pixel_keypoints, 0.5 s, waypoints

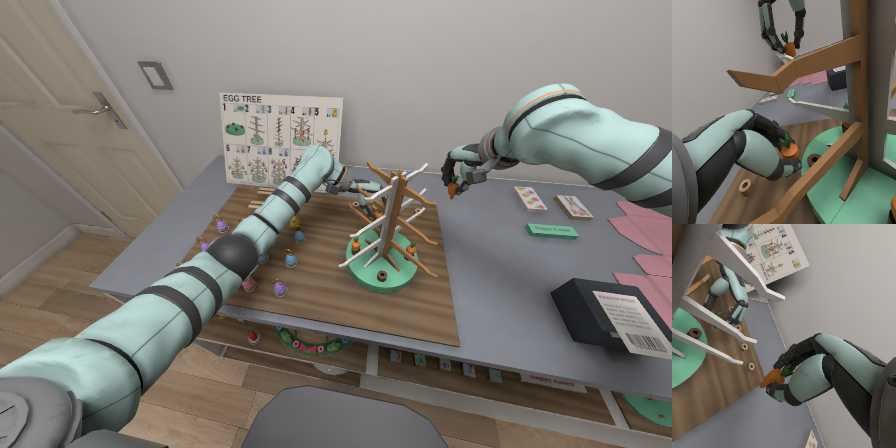R 251 -82 475, 16 60 78, -26 -74 62, 17, tips 13 24 104, 20 54 105, 6 53 105. L 113 -26 596, 35 87 35, -92 39 -4, 17, tips 13 -24 104, 20 -54 106, 5 -54 105. Base. Head 10 41. Camera 518, -2 -67 -74

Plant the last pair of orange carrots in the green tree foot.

R638315196634437225625428223t500505499i500498500m500498499 L537426466542496462550493456t501495499i499504499m500500500 B500500500
